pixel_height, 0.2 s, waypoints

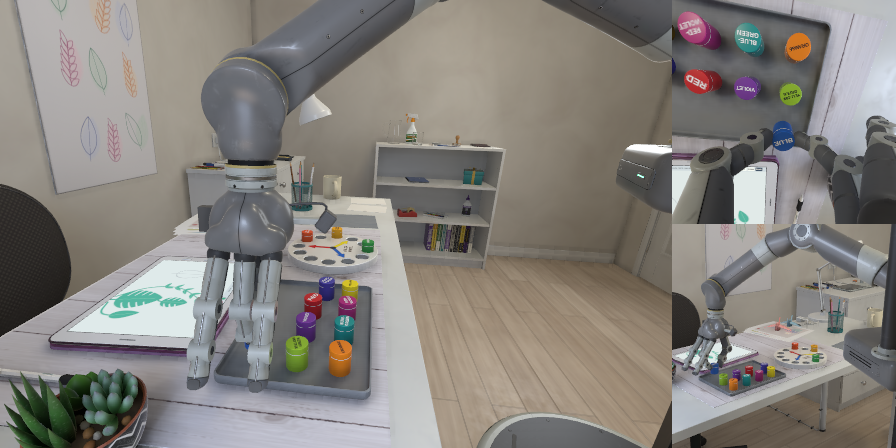R -98 253 378, 0 100 -5, -2 -5 -100, 24, tips 0 -26 175, 30 111 168, 0 22 177, -30 110 169. Base. Camera 323, 1 30 96, 100 -3 0

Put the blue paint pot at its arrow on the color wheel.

R265292096500505500485t500512496i500495503m500481493r500494504
